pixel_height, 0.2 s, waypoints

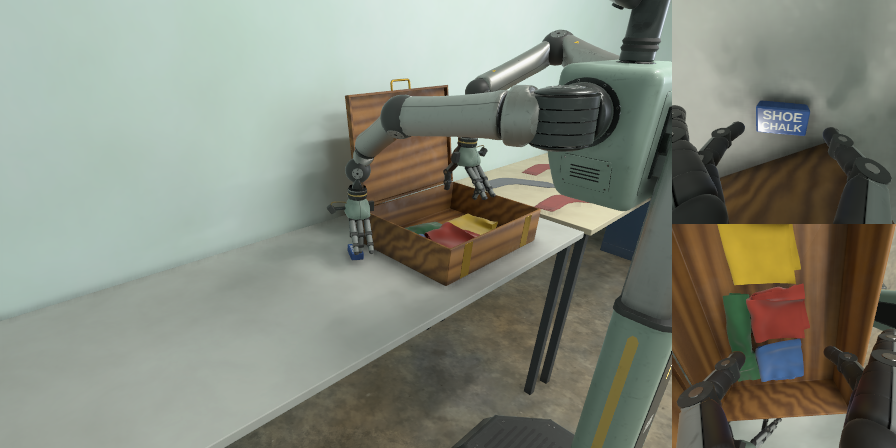R 414 485 1381, 0 100 0, 62 0 -79, 92, tips 0 -55 145, 23 101 130, 0 54 146, -23 103 129. L 76 632 1298, 1 100 -1, -18 1 98, 92, tips 0 56 145, 23 -102 129, 0 -54 147, -23 -103 129. Base. Camera 684, 1 41 91, 100 -2 0

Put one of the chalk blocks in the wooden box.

R460189199500500500501t500500500i500501499m500500500r500500500 L355248021500500500501t500500500i500500500m500500500r500501500 B500499500
